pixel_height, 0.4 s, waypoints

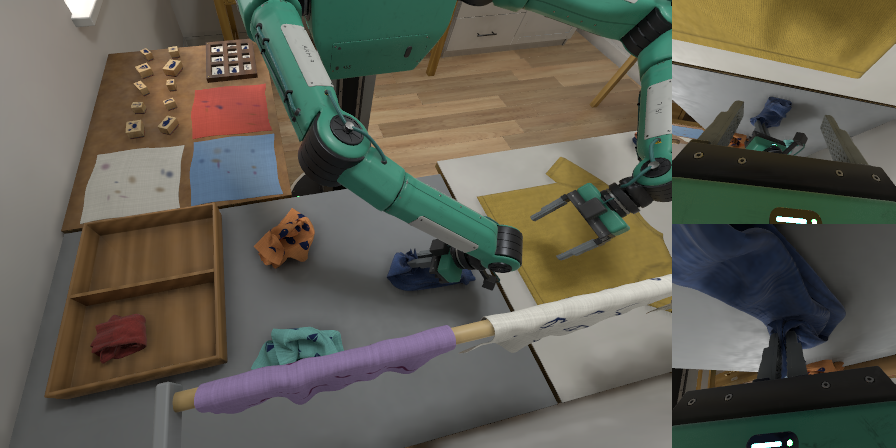R 211 688 324, -57 78 24, -39 -1 -92, 7. L 500 600 348, -57 81 -14, 24 1 -97, 93. Base. Camera 719, 2 85 52, 100 -3 0

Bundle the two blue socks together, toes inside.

R414260029499501499510 L549234119500500500500
